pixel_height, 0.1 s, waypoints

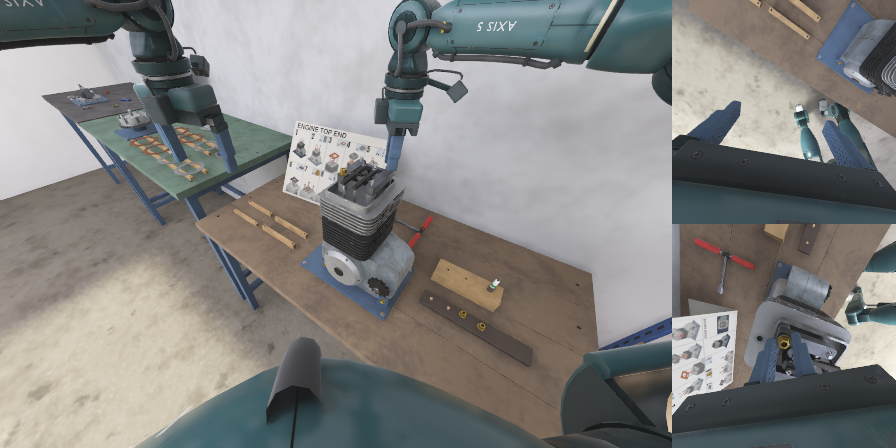R 115 220 429, 0 100 0, -5 0 -100, 21. L -244 195 386, 0 100 0, 94 0 -34, 110. Base. Head -7 43. Camera 581, 0 68 73, 100 0 0

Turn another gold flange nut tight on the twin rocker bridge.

R390160361500495500500 L204159386500502500500 B500500500 E501500
